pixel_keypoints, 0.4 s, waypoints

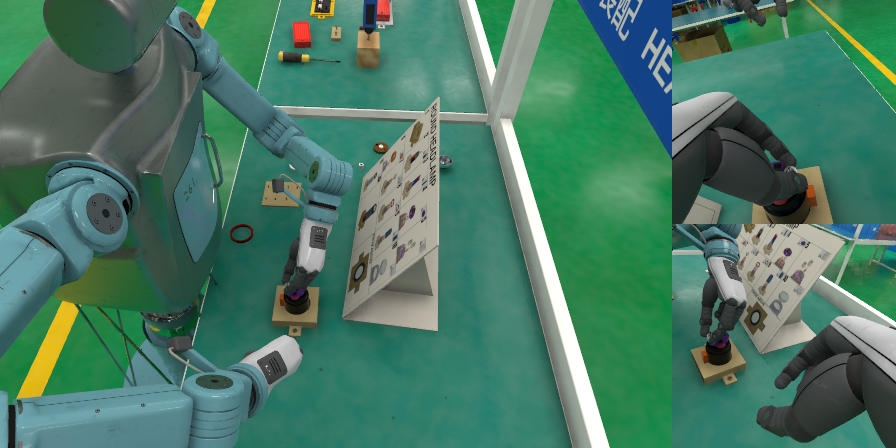R -107 207 781, -26 28 92, 85 -39 36, 12, tips 16 28 124, 15 66 125, 6 43 74. L -93 114 990, -47 67 57, -22 -72 66, 1, tips 16 -37 125, 16 -61 126, 7 -45 63. Base. Camera 904, 1 -67 -75

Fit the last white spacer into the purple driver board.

R442695500421707501438694499t500500500i500500500m500501500 L479524499450573505453597493t500515499i499487499m500501504
